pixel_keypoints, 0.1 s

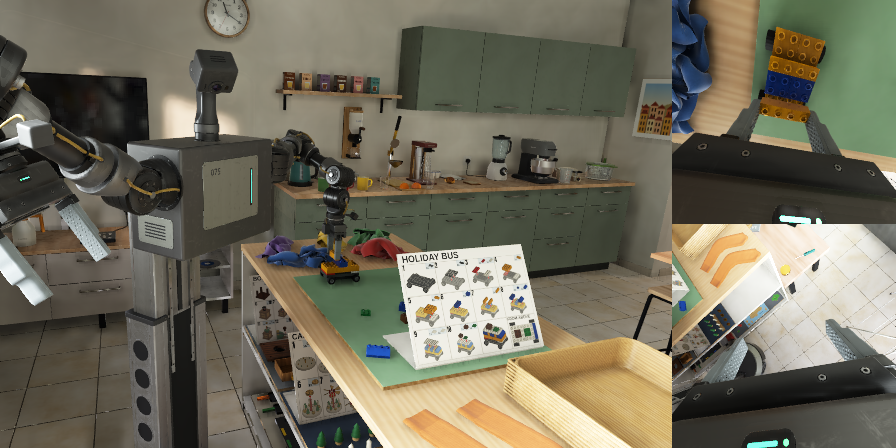R -303 50 579, 52 83 23, -8 31 -95, 110. L -8 107 1871, -5 97 25, 36 25 -90, 62. Base. Camera 702, 5 -97 -26

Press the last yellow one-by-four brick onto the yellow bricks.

R166432500 L498497501500548503494539498 B500500500
